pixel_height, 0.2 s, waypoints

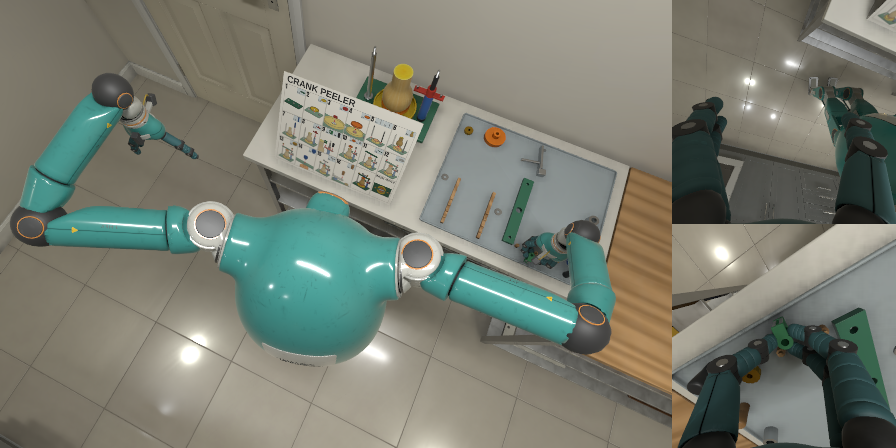R 601 1099 247, -1 100 0, -61 -1 79, 9, tips 0 -15 146, 12 12 147, -12 11 147. L -441 854 469, 0 100 0, 99 0 -16, 126, tips 0 75 145, 12 -74 147, -12 -74 147. Base. Camera 1131, 0 95 30, 100 0 0

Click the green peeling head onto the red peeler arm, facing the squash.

R533254038501499500491t500513494i500491495m500492496 L164150278501500500500 B500500500
